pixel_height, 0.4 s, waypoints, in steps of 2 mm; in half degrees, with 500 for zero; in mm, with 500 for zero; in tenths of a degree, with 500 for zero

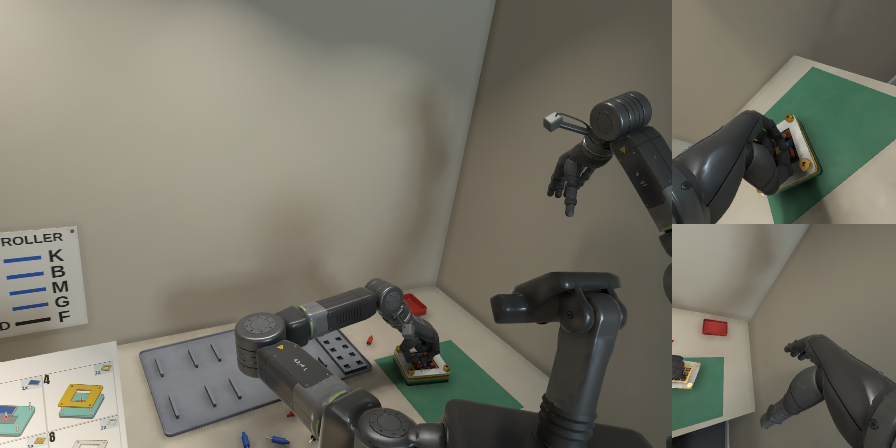R 498 305 945, 0 100 0, 14 0 99, 96, tips 15 -12 123, 21 106 124, 4 106 125, -13 107 122, -28 104 102. L 280 755 960, 6 100 2, -96 6 -29, 0, tips 18 -38 106, 20 -53 108, 6 -45 65, -10 -42 57, -21 -41 52. Base. Camera 1599, 4 39 92, 99 -10 0

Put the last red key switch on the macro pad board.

R561200647 L418361421498500501500t501497498i500503498m500500500r500500500l500500500 B500500500
